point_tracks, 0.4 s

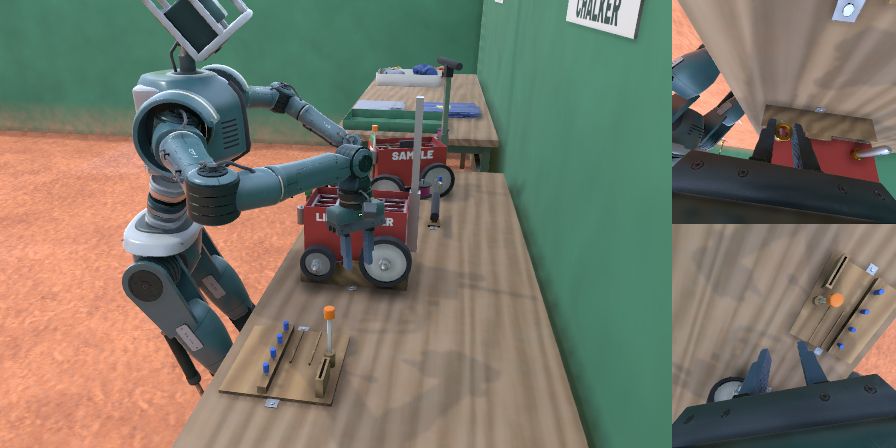R 45 75 1168, 6 94 32, -87 21 -45, 38. L 15 -52 1730, -19 93 -31, 96 10 -28, 22. Base. Camera 1459, 0 -92 -38
0: (354.4, 203.8, 1.129)
1: (368.9, 256.4, 1.181)
2: (344.9, 263.0, 1.155)
10: (346.9, 170.2, 1.768)
11: (346.5, 206.4, 1.724)
12: (333.2, 205.2, 1.736)
base: (0.000, 0.000, 0.000)

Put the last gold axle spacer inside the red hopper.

0: (354.4, 203.9, 1.129)
1: (369.0, 256.4, 1.181)
2: (345.0, 263.1, 1.155)
10: (344.8, 180.7, 1.782)
11: (343.4, 215.8, 1.735)
12: (337.0, 215.4, 1.738)
